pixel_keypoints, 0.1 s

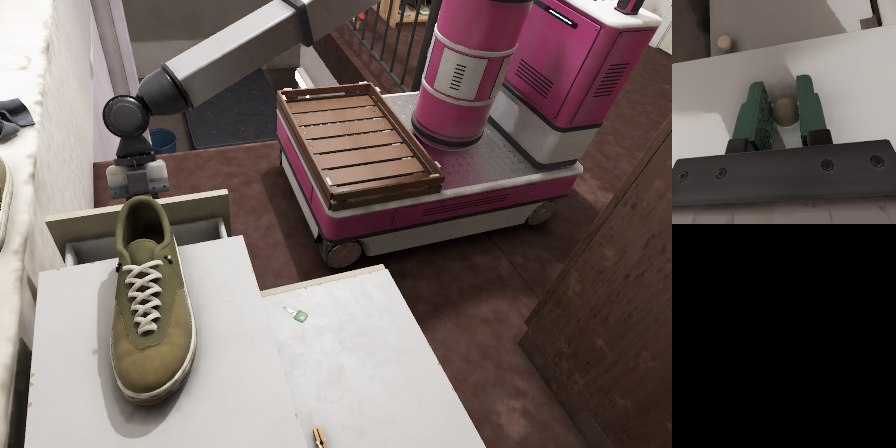R -341 -6 839, 10 97 24, 93 -18 32, 23. Camera 729, 11 -70 -70

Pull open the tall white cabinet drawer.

R297369541303465545316463536
